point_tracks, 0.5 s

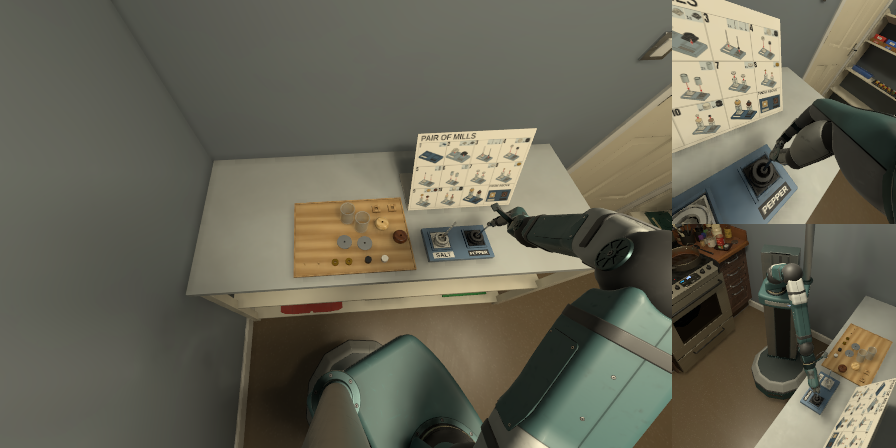R 518 -7 827, -19 19 96, 85 -47 26, 1, tips 15 35 125, 16 58 126, 7 44 65. Base. Head 62 62. Camera 885, 0 -47 -88
0: (526.6, 212.4, 0.712)
1: (490.9, 222.4, 0.825)
2: (495.2, 219.5, 0.830)
3: (0.015, 0.035, 0.125)
4: (0.016, 0.058, 0.126)
5: (0.007, 0.044, 0.065)
base: (0.000, 0.000, 0.000)
head: (1.083, 1.081)

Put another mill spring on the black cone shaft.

0: (511.4, 224.1, 0.774)
1: (480.2, 231.7, 0.887)
2: (484.2, 229.0, 0.892)
3: (0.015, 0.044, 0.123)
4: (0.017, 0.050, 0.123)
